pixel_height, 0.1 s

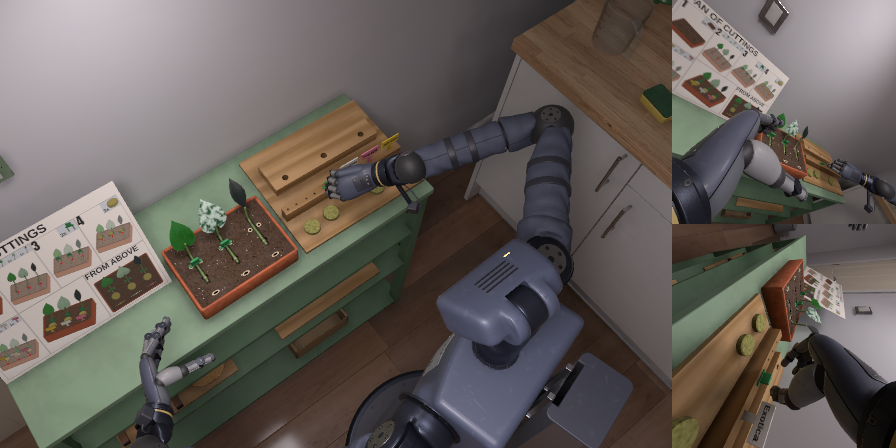R 28 1380 856, -42 69 59, -81 0 -58, 21, tips 15 22 125, 15 72 125, 7 44 74, -10 40 66, -21 39 59. L -265 1226 404, 61 19 77, 79 -6 -61, 96, tips 15 12 123, 21 -106 124, 4 -106 125, -13 -107 122, -28 -104 102. Base. Camera 1480, 2 88 47, 100 -2 0

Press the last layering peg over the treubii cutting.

R336183100500500499501t500500500i500501500m500500499r500500500l501500500 L185340254 B500500500
